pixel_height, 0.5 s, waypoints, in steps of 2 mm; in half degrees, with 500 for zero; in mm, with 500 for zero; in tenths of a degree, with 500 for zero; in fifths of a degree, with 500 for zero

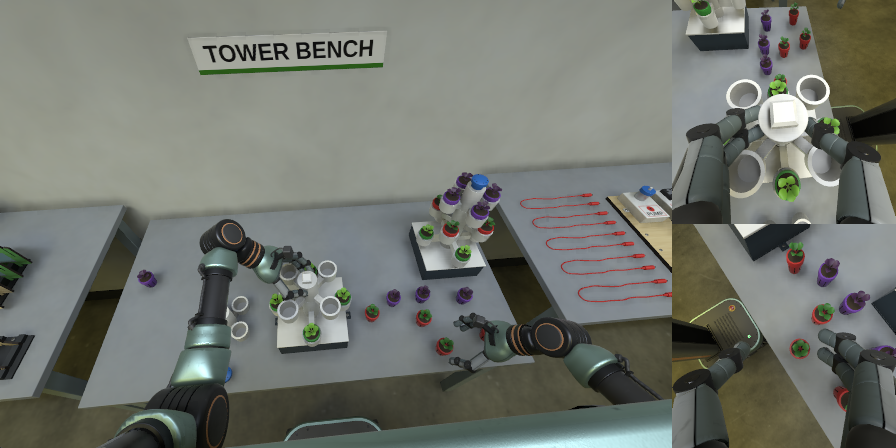R 305 755 214, -46 86 21, 43 0 90, 76, tips 0 -47 146, 12 45 147, -12 46 147. L -81 675 341, 66 75 -3, -5 0 -100, 41, tips 0 29 145, 12 -31 147, -12 -28 146. Base. Head -5 52. Camera 1634, 0 79 62, 100 0 0

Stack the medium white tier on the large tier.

R457341432500495500497t500503500i500498500m500498500 L303281480500500500485t500490498i500509498m500507499 B500500500
